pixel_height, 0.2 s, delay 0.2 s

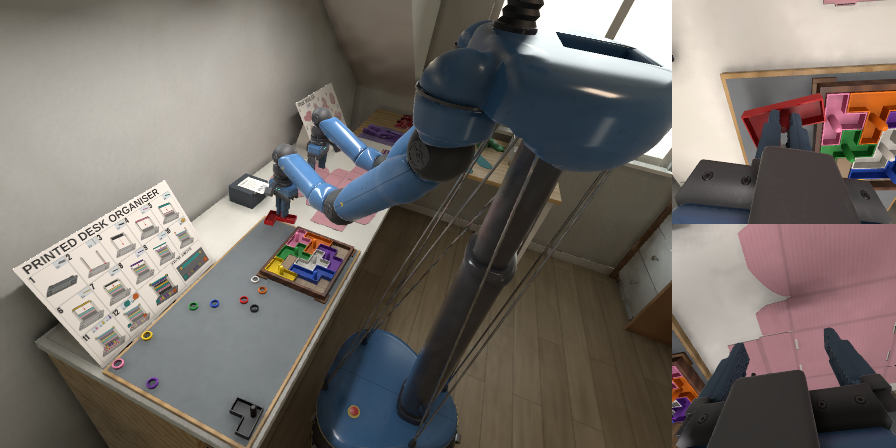R 9 729 1284, 0 100 0, 40 0 92, 94. L -97 770 1035, 0 100 0, 80 0 -59, 13. Base. Camera 869, 8 61 79, 99 -12 0

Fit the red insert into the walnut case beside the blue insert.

R315169139 L286219103500437499487 B500500500
